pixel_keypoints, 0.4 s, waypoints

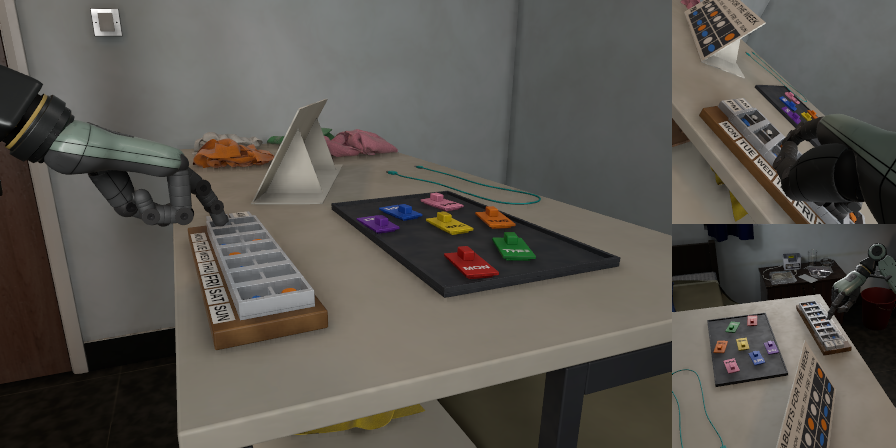R -194 25 558, 20 90 40, 78 -39 48, 0, tips 41 93 113, 37 132 145, 7 48 77, -13 45 71. Base. Camera 230, -3 -96 -29

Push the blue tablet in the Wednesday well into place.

R298411513326562512343551512t501501500i500500500m500500500r500500500 B500500500
